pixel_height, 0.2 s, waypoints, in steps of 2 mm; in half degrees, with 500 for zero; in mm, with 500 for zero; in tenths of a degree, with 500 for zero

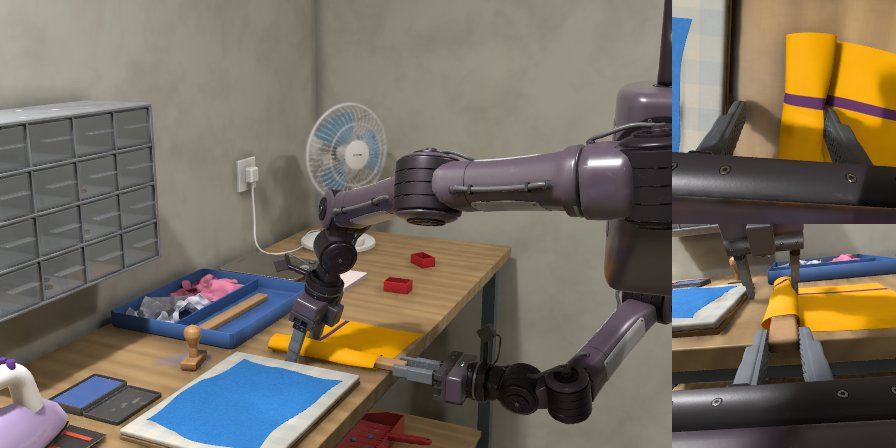R 114 576 1272, -91 -1 41, 41 0 91, 27. L -66 567 1331, -30 95 14, 43 0 90, 70. Base. Camera 1405, 0 24 97, 100 1 0

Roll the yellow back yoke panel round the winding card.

R402366414500501499494 L302349419500500500499 B500500500
